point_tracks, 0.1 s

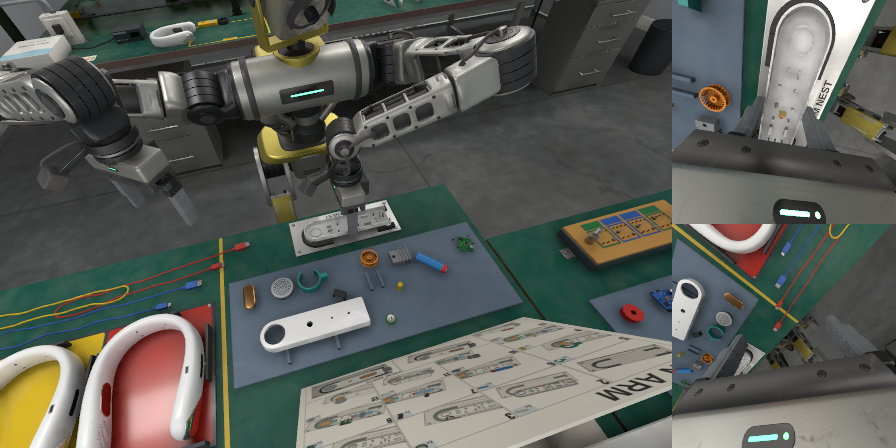R -297 -28 530, 6 63 77, -92 -26 29, 110. L 29 -8 710, 8 70 71, -25 -68 69, 53. Base. Camera 1325, -6 -63 -77
0: (119.6, 149.7, 0.438)
1: (191.5, 216.5, 0.511)
2: (134.2, 197.7, 0.549)
10: (344.7, 177.4, 0.624)
11: (343.4, 209.0, 0.735)
12: (352.3, 230.5, 0.684)
base: (0.000, 0.000, 0.000)

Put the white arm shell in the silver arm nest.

0: (119.8, 149.8, 0.438)
1: (191.7, 216.6, 0.512)
2: (134.3, 197.7, 0.550)
10: (345.2, 177.7, 0.624)
11: (343.9, 209.0, 0.735)
12: (352.4, 229.7, 0.688)
